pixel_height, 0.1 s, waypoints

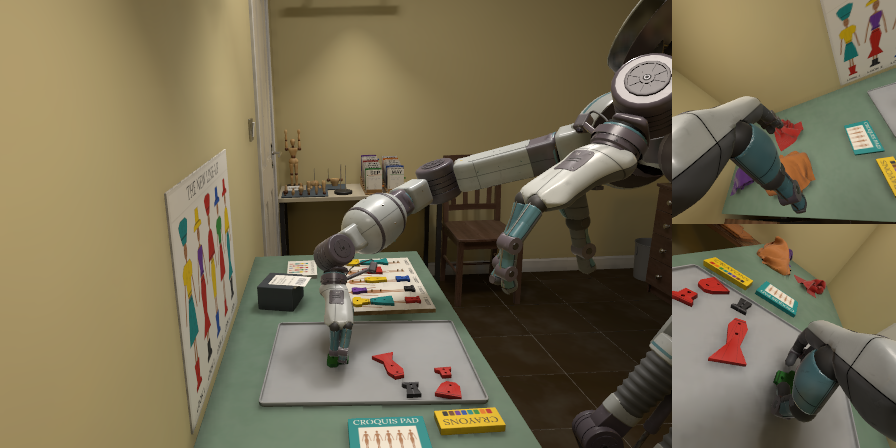R 2 625 1085, 0 100 -4, -5 -4 -100, 19, tips 24 31 133, 25 86 135, 9 54 93. L 277 242 640, -2 100 -1, 93 3 36, 119, tips 22 14 152, 30 -130 154, 6 -130 154. Base. Camera 645, -1 26 96, 100 2 0

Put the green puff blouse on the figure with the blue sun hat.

R342360006500499500499t500499500i500500500m500500500 L545267403 B500500500
